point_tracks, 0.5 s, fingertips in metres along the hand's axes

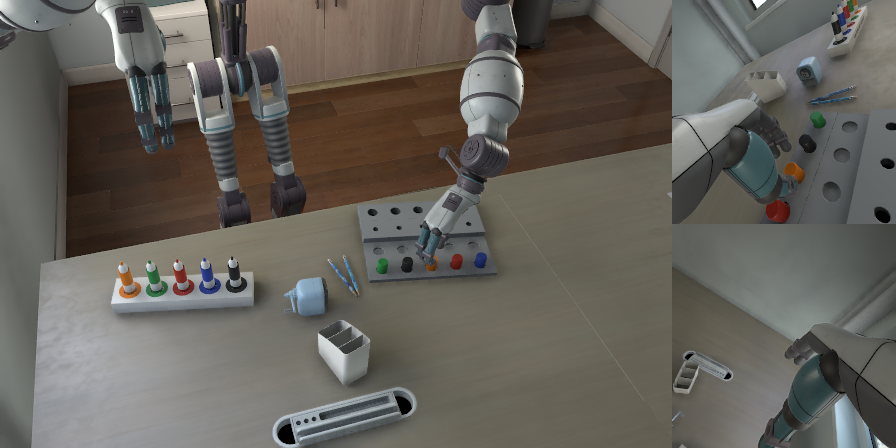R -271 -171 971, -1 71 70, 25 68 -69, 119, tips 21 -14 152, 30 130 154, 6 130 155. L 235 60 1523, -6 74 66, 60 -50 62, 38, tips 21 -29 153, 33 -87 155, 9 -87 154. Camera 1932, 1 -71 -70
0: (141.0, 38.9, 0.886)
1: (154.7, 86.4, 1.019)
2: (160.1, 137.6, 0.923)
3 thumb: (0.021, -0.014, 0.152)
4 index: (0.030, 0.130, 0.154)
5 middle: (0.006, 0.130, 0.155)
10: (442.1, 210.1, 1.443)
11: (439.4, 241.8, 1.541)
12: (427.1, 254.6, 1.505)
13 thumb: (0.021, -0.029, 0.153)
14 index: (0.033, -0.087, 0.155)
15 middle: (0.009, -0.087, 0.154)

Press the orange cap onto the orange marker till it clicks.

0: (141.3, 39.3, 0.887)
1: (155.0, 86.7, 1.019)
2: (160.5, 138.0, 0.924)
10: (440.6, 219.0, 1.460)
11: (437.0, 250.8, 1.555)
12: (427.0, 261.4, 1.525)
13 thumb: (0.021, -0.034, 0.153)
14 index: (0.033, -0.082, 0.155)
15 middle: (0.009, -0.082, 0.154)
